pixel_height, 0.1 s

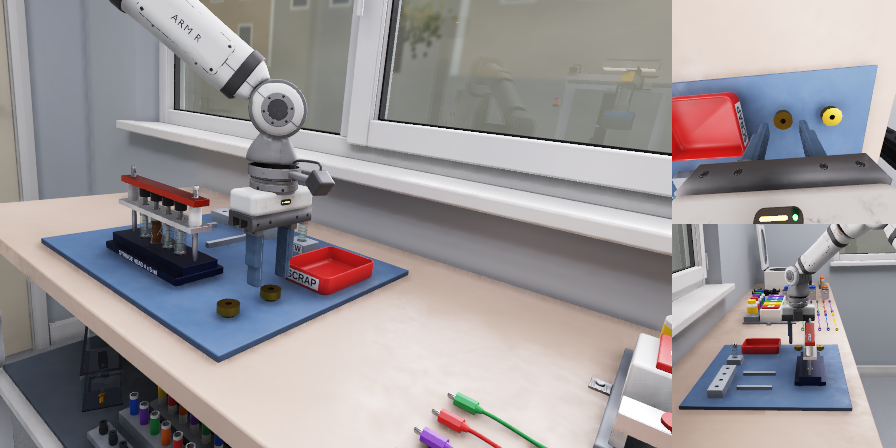R -71 235 581, 1 100 0, -62 1 -78, 42. Base. Camera 284, 3 26 97, 99 -10 0

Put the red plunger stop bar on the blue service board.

R254239091500500500500 B500500500
